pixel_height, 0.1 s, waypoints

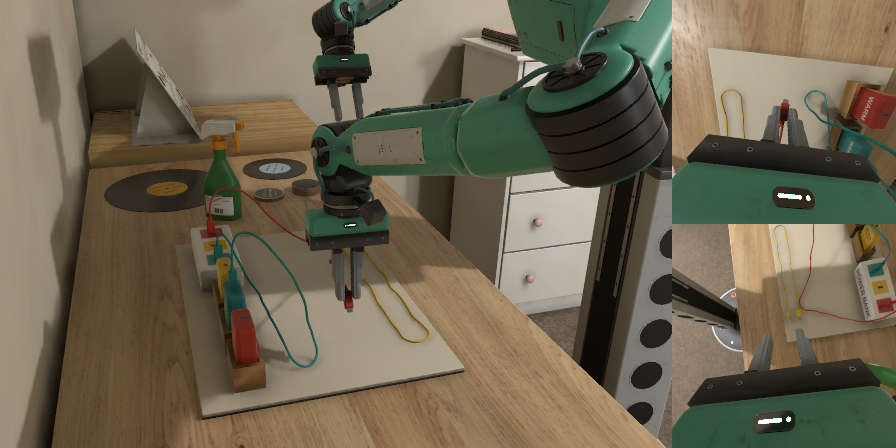R 27 339 1333, 15 82 -55, -96 -1 -27, 34. L 18 473 843, 3 100 -9, -98 1 -20, 12. Base. Camera 591, 0 40 92, 100 0 0

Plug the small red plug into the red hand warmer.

R348113252 L313278152562496513488 B500501500
